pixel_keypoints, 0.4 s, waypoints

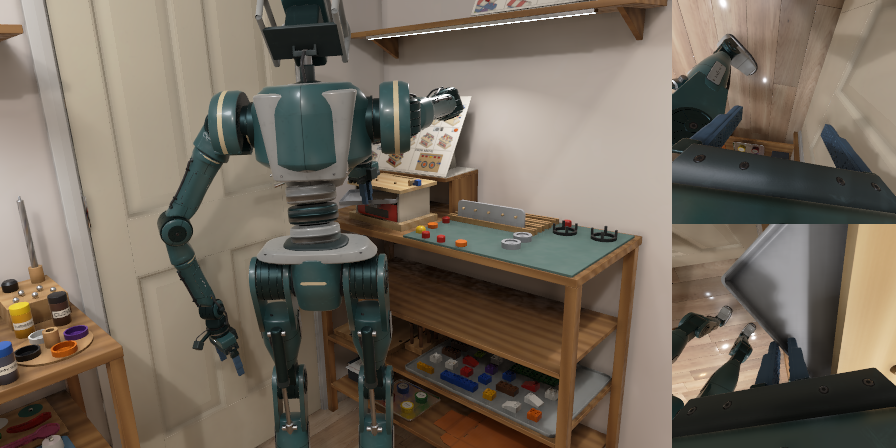R 106 -82 1796, 14 93 34, 67 -34 66, 12. L -332 444 1692, 21 90 39, -62 -19 77, 110. Base. Camera 1387, -6 -96 -28

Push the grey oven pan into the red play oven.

R529410507531462512535459507 L384661501386695500405719500 B500500500
